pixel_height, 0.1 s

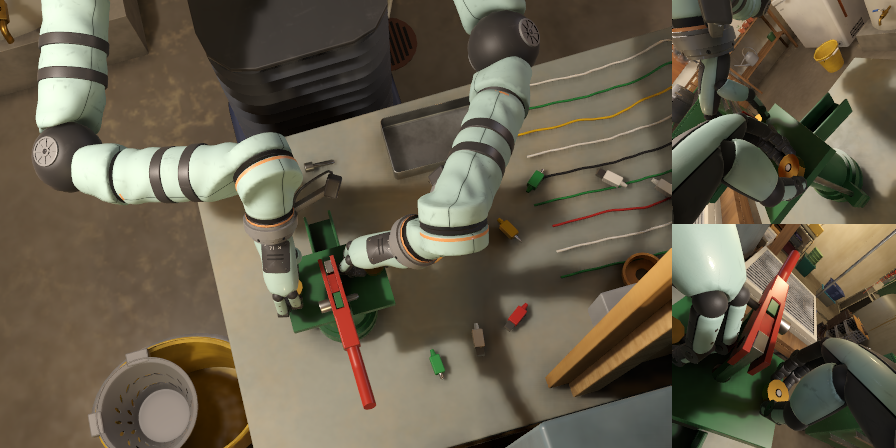R -159 1085 276, 0 100 1, -2 1 -100, 21, tips 13 22 104, 20 55 106, 5 56 105. L -51 1087 305, 0 100 0, 99 0 11, 21, tips 13 -23 104, 20 -57 104, 5 -57 104. Base. Camera 1303, -9 94 32, 100 9 0

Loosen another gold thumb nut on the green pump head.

R291286218499445499486t499505499i499497499m500498500 L373263217500446500485t500485495i499506498m500507497 B500500500
